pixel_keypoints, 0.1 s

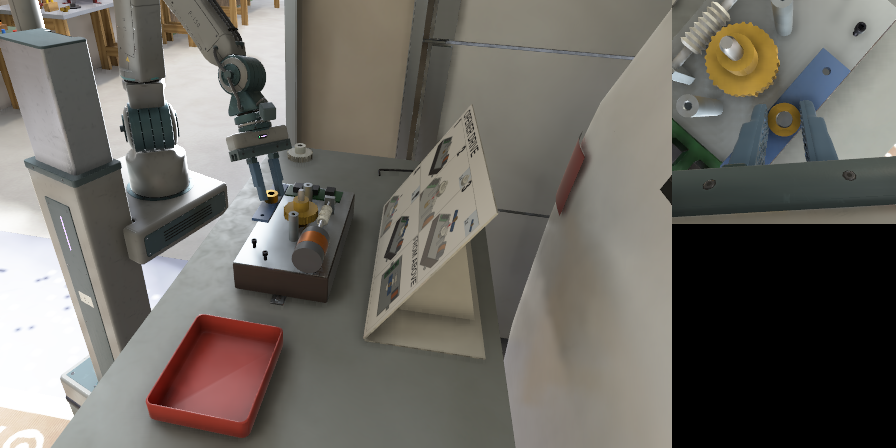R -126 -62 922, 22 96 17, -82 27 -51, 26. Base. Camera 573, 5 -83 -55

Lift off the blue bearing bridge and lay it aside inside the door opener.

R421371511440460503430464518 B500500500
